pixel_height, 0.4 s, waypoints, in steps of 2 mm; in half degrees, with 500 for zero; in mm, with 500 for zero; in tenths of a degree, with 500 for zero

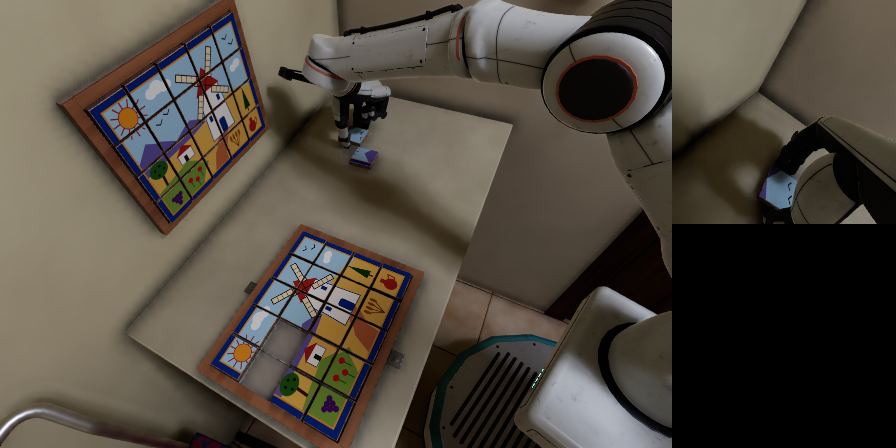R 1 576 729, -3 100 2, 46 -1 89, 60, tips 22 27 176, 34 107 178, 9 109 177, -13 57 87, -30 57 78. Base. Camera 1437, -6 79 60, 100 8 0

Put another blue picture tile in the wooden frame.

R353131430498500497477t500504500i500493500m500494500r499500507l500499507 B500500500
